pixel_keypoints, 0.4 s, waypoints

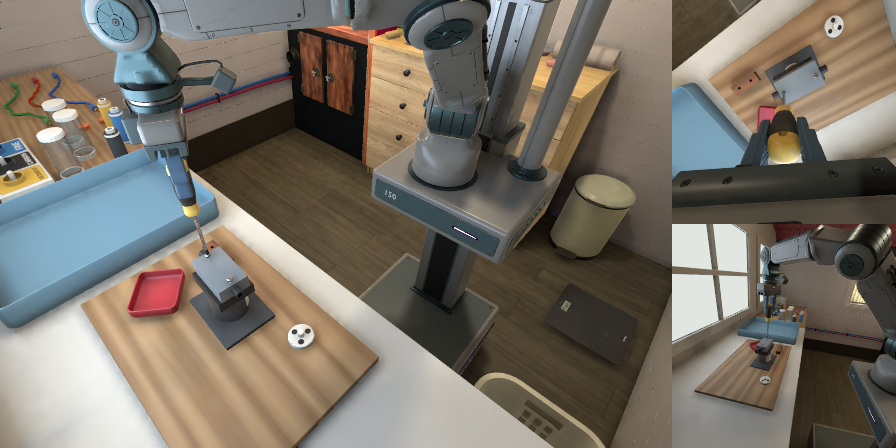R -224 -61 553, -1 74 67, 32 64 -70, 29. Camera 616, 0 -74 -67

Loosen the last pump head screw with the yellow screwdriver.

R323323502337435479360442525
